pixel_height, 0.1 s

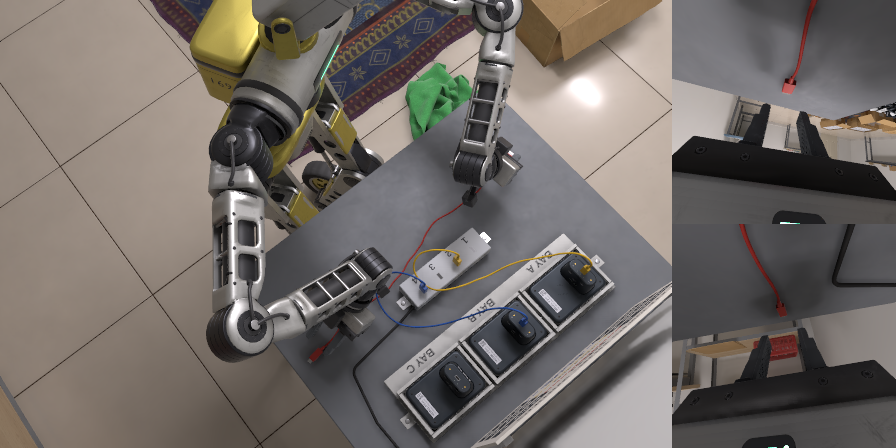R -98 1381 248, -48 73 -48, 70 -1 -71, 38. L 293 1388 645, 47 73 50, -72 -1 69, 38. Base. Camera 1446, -5 94 33, 100 5 0

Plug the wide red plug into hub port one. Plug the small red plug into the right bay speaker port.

R317341057498500503500 L505151057502500498500 B500500500
